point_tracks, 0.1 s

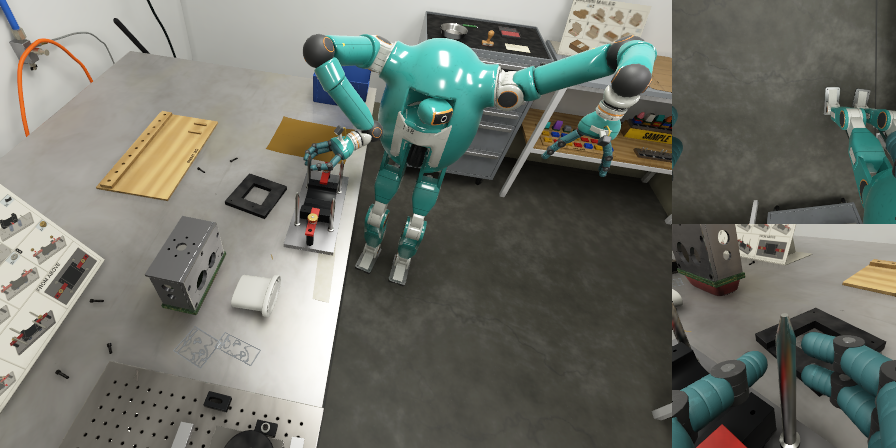R -79 -194 1210, -85 49 -20, -51 -68 53, 21, tips 0 -19 145, 12 19 146, -12 19 147. L 654 -170 1033, -7 66 74, -93 -31 19, 126, tips 0 75 145, 12 -74 147, -12 -74 147. Base. Camera 1804, 8 -66 -75
0: (342.2, 145.6, 1.234)
1: (313.6, 166.2, 1.199)
2: (307.4, 158.6, 1.221)
3: (0.000, -0.019, 0.145)
4: (0.012, 0.019, 0.146)
5: (-0.012, 0.019, 0.147)
10: (600.1, 123.0, 0.944)
11: (546.3, 153.3, 1.047)
12: (602.4, 168.4, 1.020)
13: (0.000, 0.075, 0.145)
14: (0.012, -0.074, 0.147)
15: (-0.012, -0.074, 0.147)
base: (0.000, 0.000, 0.000)

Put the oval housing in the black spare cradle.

0: (347.3, 142.8, 1.238)
1: (318.9, 163.3, 1.203)
2: (312.6, 155.6, 1.225)
3: (0.000, -0.020, 0.145)
4: (0.012, 0.019, 0.147)
